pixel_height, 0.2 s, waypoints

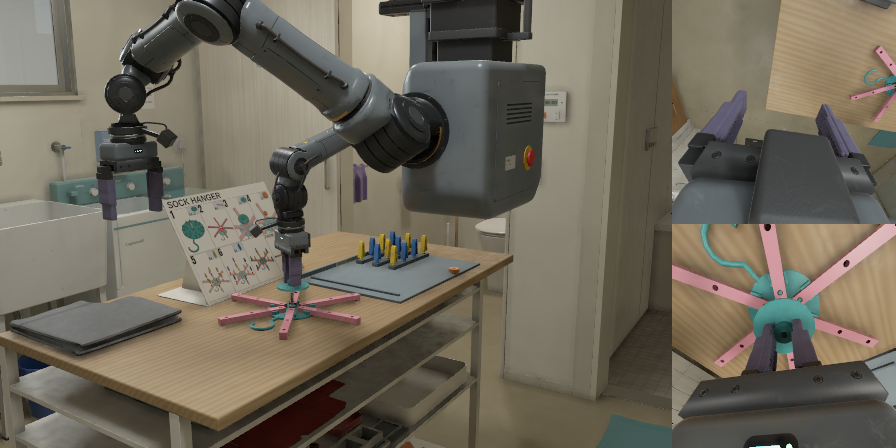R -114 457 1591, 0 100 0, -49 0 87, 24. L -377 210 1214, 0 100 0, 56 0 83, 94. Base. Camera 542, 0 20 98, 100 1 0

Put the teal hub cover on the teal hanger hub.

R291282076500500501476 L133208332500500500500 B500500500
